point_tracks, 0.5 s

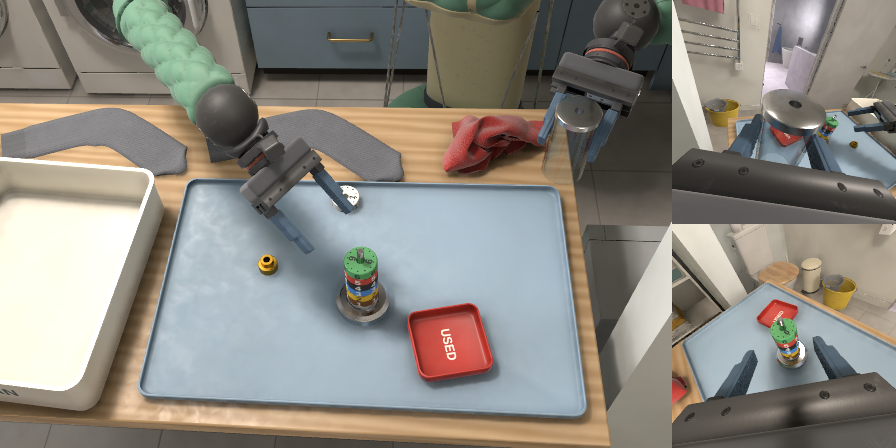R -15 2 1059, 66 74 13, -64 65 -41, 78. L 314 -110 991, -47 85 -25, -86 -38 33, 57. Camera 1023, -6 -58 -82
0: (268.3, 161.7, 1.043)
1: (346.0, 202.5, 1.079)
2: (301.8, 246.6, 1.039)
10: (601.3, 70.9, 1.021)
11: (540.3, 131.9, 1.004)
12: (595.6, 151.6, 0.979)

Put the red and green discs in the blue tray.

0: (296.8, 202.1, 1.048)
1: (374.1, 236.9, 1.089)
2: (335.3, 284.6, 1.046)
10: (601.5, 71.4, 1.021)
11: (543.9, 133.7, 1.002)
12: (592.1, 150.9, 0.980)
